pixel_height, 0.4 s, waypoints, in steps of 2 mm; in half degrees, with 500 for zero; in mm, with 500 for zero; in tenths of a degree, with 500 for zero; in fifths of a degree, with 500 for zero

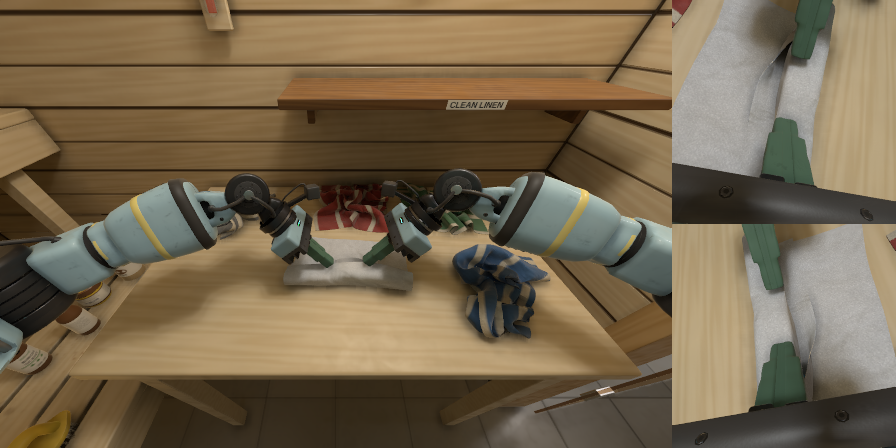R 72 371 303, -65 75 -10, 1 13 99, 0. L -20 378 305, 65 75 -10, 0 -13 -99, 0. Base. Head 0 42. Camera 1223, 0 67 74, 100 0 0

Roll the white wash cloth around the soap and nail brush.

R368256425500500500501 L326256422500500500501 B500500500 E499500
